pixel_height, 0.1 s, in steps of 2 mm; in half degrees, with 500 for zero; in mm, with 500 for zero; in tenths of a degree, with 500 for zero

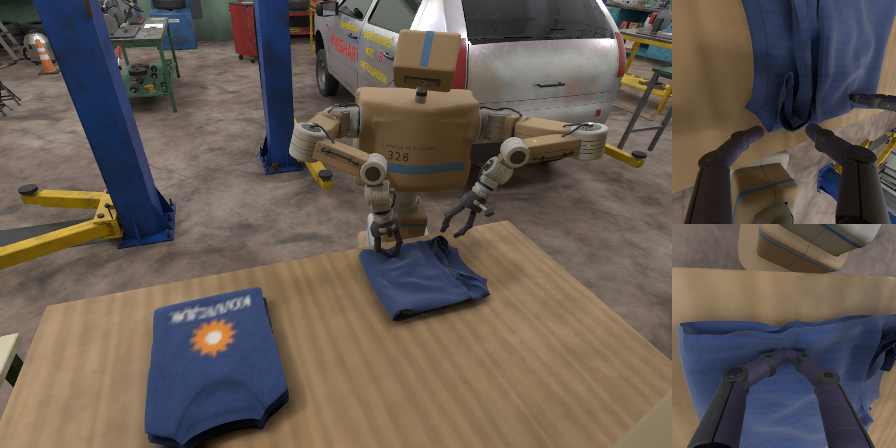R 190 767 897, 26 97 2, 93 -26 25, 0, tips 0 -5 146, 0 5 148. L 393 730 972, -48 86 -18, -82 -51 -27, 48, tips 0 34 146, 0 -31 147. Base. Camera 1574, 1 59 81, 100 -2 0

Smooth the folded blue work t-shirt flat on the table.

R390251406500500500500t500528481i500456465 L450230425505492500513t500506500i500492500 B500500500
